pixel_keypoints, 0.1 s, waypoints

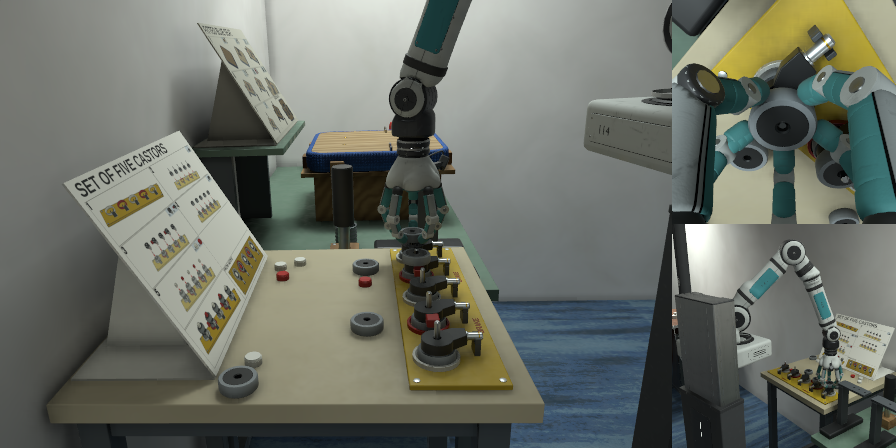R 147 15 1021, 4 95 31, -15 31 -94, 44, tips 0 -30 146, 28 -9 146, 18 24 146, -18 25 146, -29 -10 146. Base. Camera 399, -4 -95 -31

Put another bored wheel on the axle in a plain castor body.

R576424502576508496575521509t500509497i491503496m493490495r507491496l510503496 B501500500
